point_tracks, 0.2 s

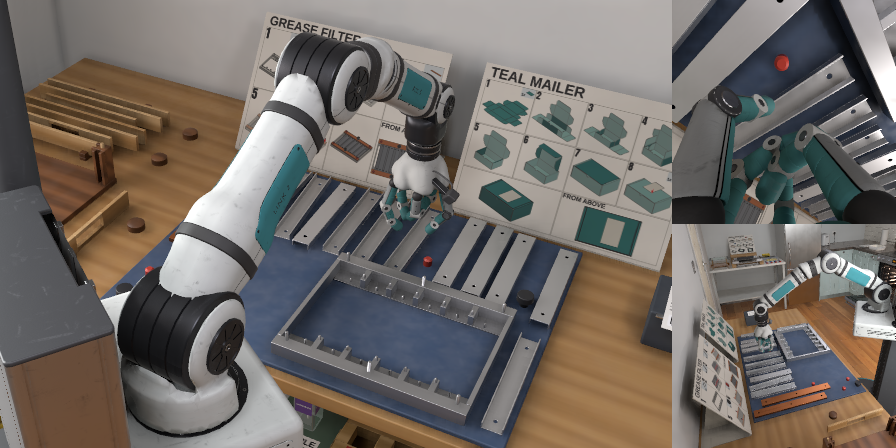R 146 -3 1635, -4 81 59, -89 -30 35, 44, tips 0 -28 146, -20 7 92, 18 25 147, -18 25 147, 14 4 120. Base. Camera 1833, 4 -80 -59
0: (420.4, 166.0, 1.564)
1: (430.4, 226.3, 1.624)
2: (398.5, 216.0, 1.646)
3: (0.000, -0.028, 0.146)
4: (-0.020, 0.007, 0.092)
5: (0.018, 0.025, 0.147)
6: (-0.018, 0.025, 0.147)
7: (0.014, 0.004, 0.120)
base: (0.000, 0.000, 0.000)

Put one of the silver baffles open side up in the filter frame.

0: (419.0, 169.6, 1.588)
1: (429.2, 228.8, 1.648)
2: (397.9, 218.6, 1.671)
3: (0.000, -0.029, 0.147)
4: (-0.020, 0.007, 0.093)
7: (0.016, 0.005, 0.117)
